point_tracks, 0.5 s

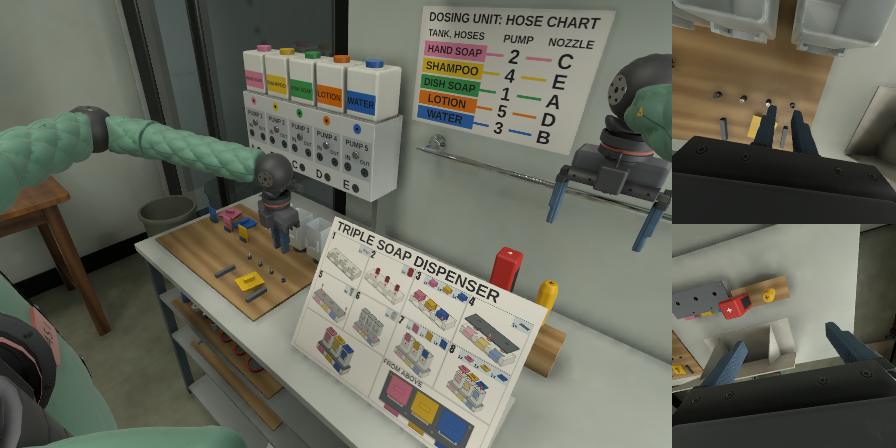R 405 6 602, 0 86 52, 73 35 -59, 110. L -142 57 996, 1 85 53, 68 38 -62, 22. Base. Camera 669, 0 -85 -52
0: (622.4, 154.3, 0.540)
1: (549.1, 212.7, 0.640)
2: (642.3, 242.6, 0.564)
10: (276.4, 204.5, 0.932)
11: (285.4, 248.2, 0.983)
12: (275.7, 241.5, 1.009)
base: (0.000, 0.000, 0.000)

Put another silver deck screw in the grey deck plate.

0: (622.1, 154.2, 0.541)
1: (548.9, 212.6, 0.641)
2: (642.1, 242.4, 0.565)
10: (264.2, 217.1, 0.958)
11: (273.8, 259.2, 1.008)
12: (263.9, 252.9, 1.032)
